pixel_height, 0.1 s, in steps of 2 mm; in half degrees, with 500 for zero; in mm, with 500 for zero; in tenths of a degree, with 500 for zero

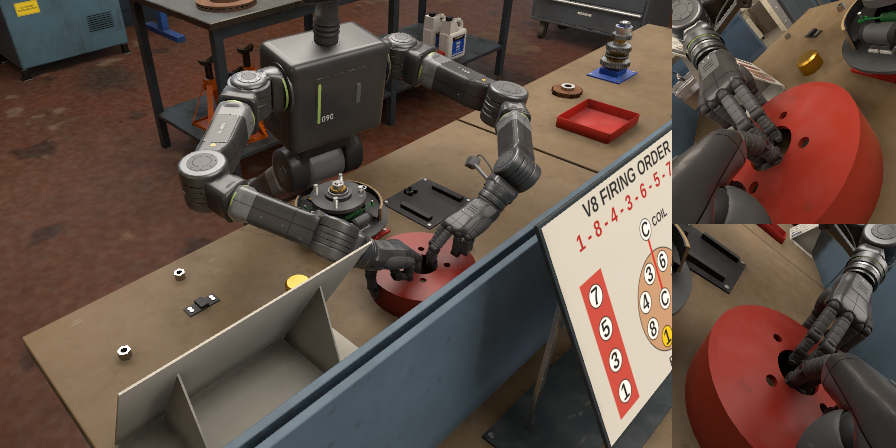R 94 776 888, 16 98 10, 84 -19 51, 71, tips 15 4 125, 22 91 125, 7 89 125, -10 40 59, -21 40 53. L 218 774 961, -17 98 -10, 84 20 51, 73, tips 15 -5 125, 23 -93 126, 7 -93 125, -10 -40 61, -21 -40 56. Base. Camera 1639, -1 58 81, 100 3 0

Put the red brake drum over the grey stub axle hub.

R393277436501500498486t503538494i500481500m499483497r500501498l500501499 L449252437499500501485t502461493i500519500m499518498r500500498l500500499 B500500500
